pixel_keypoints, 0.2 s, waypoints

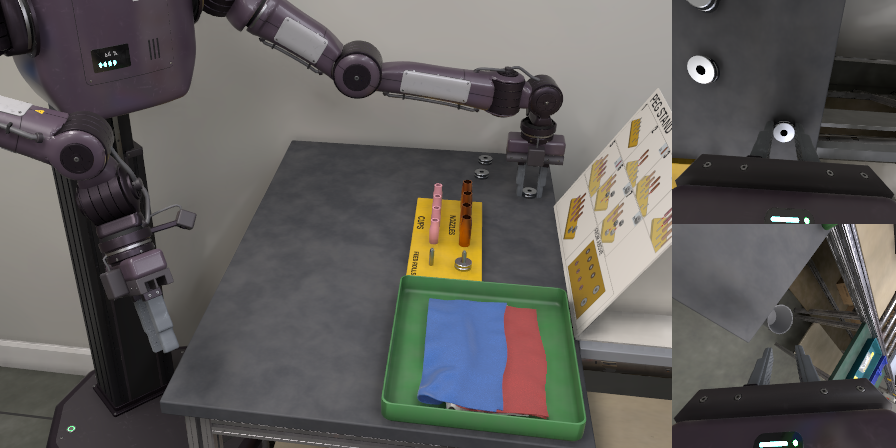R -230 157 1036, 33 94 7, 52 -12 -84, 31. L 401 -69 1609, 1 86 51, 98 9 -16, 29. Base. Camera 1604, -1 -86 -51

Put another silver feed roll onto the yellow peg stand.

R297548500322674500334674500 L698370500696450502686448499 B500500500
